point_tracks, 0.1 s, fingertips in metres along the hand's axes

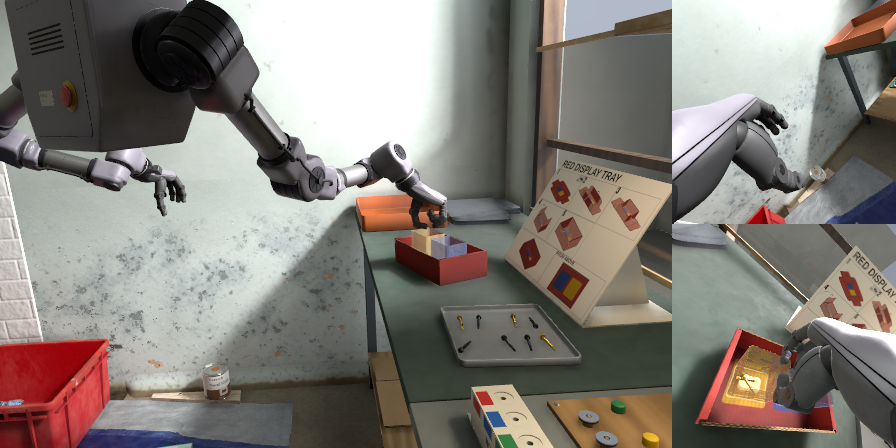R 247 14 1319, 6 97 24, 99 -8 8, 5, tips 15 32 108, 22 61 110, 5 44 74, -11 40 66, -27 37 59. L -476 -56 1466, 13 88 46, -29 47 -83, 70, tips 15 -4 124, 24 -89 125, 5 -89 125, -15 -90 122, -37 -90 109. Base. Camera 450, -5 -97 -25
0: (428.8, 183.2, 1.290)
1: (424.7, 228.9, 1.318)
2: (434.1, 228.1, 1.320)
3 thumb: (0.015, 0.032, 0.108)
4 index: (0.022, 0.061, 0.110)
5 middle: (0.005, 0.044, 0.074)
6 ring: (-0.011, 0.040, 0.066)
7 little: (-0.027, 0.037, 0.059)
10: (159.5, 165.3, 1.411)
11: (162.5, 210.8, 1.429)
12: (179.9, 197.0, 1.503)
13 thumb: (0.015, -0.004, 0.124)
14 index: (0.024, -0.089, 0.125)
15 middle: (0.005, -0.089, 0.125)
16 ring: (-0.015, -0.090, 0.122)
17 little: (-0.037, -0.090, 0.109)
base: (0.000, 0.000, 0.000)

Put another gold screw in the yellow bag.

0: (438.0, 184.5, 1.238)
1: (433.6, 231.9, 1.268)
2: (443.6, 231.2, 1.268)
7 little: (-0.027, 0.038, 0.059)
10: (159.5, 165.3, 1.411)
11: (162.5, 210.8, 1.428)
12: (179.9, 197.1, 1.503)
13 thumb: (0.015, -0.005, 0.124)
14 index: (0.025, -0.089, 0.125)
